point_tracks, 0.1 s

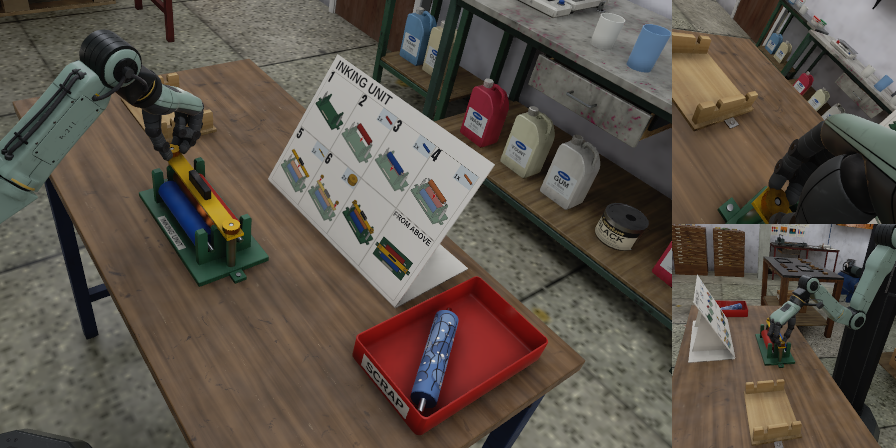R -315 -149 1125, -12 74 66, 57 -49 66, 17, tips 14 38 148, 32 76 150, 8 73 148, -14 52 67. Camera 776, 12 -75 -66
0: (167.5, 90.3, 1.046)
1: (164.4, 149.8, 1.112)
2: (179.1, 141.9, 1.137)
3: (0.014, 0.038, 0.148)
4: (0.032, 0.076, 0.150)
5: (0.008, 0.073, 0.148)
6: (-0.014, 0.052, 0.067)

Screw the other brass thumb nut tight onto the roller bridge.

0: (166.5, 89.7, 1.047)
1: (166.2, 147.6, 1.118)
2: (175.1, 142.9, 1.133)
3: (0.023, 0.054, 0.143)
4: (0.030, 0.067, 0.147)
5: (0.008, 0.068, 0.146)
